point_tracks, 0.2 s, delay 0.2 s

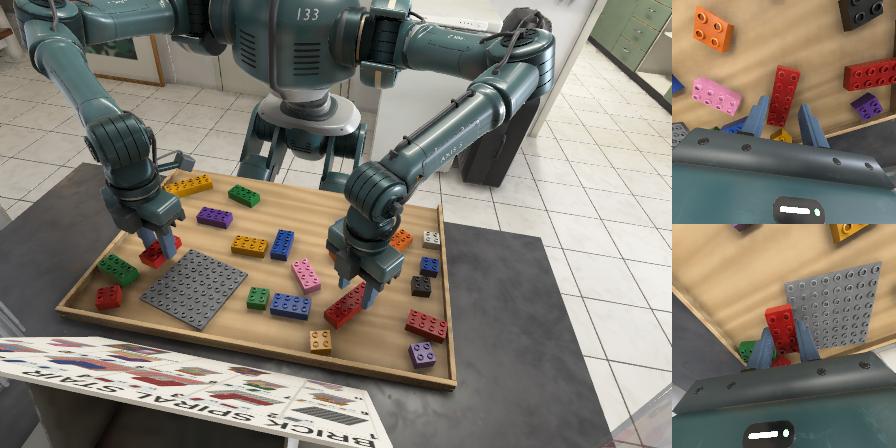R -303 39 628, -8 71 70, 91 33 -23, 31. L 33 110 601, -8 72 69, 69 54 -48, 42. Base. Camera 549, 8 -72 -69
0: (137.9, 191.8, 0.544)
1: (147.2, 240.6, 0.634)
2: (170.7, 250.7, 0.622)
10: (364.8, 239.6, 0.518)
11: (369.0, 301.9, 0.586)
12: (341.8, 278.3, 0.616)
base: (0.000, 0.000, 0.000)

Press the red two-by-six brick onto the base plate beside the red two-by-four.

0: (147.1, 214.6, 0.520)
1: (158.2, 264.0, 0.607)
2: (176.5, 272.6, 0.598)
